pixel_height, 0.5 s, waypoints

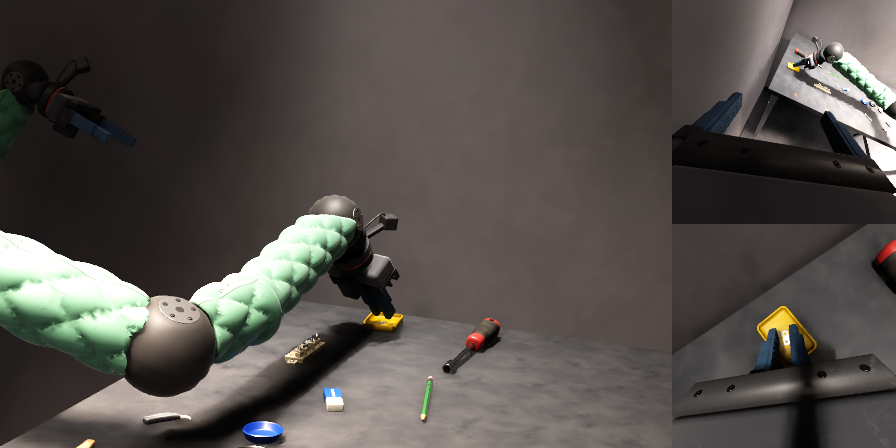R 100 488 1815, 42 78 47, 75 0 -66, 16. L -391 247 2040, 87 42 -26, -21 -17 -96, 110. Camera 517, 1 19 98, 100 -4 0

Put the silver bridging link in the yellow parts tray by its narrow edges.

R378269099499499500543 L115137270
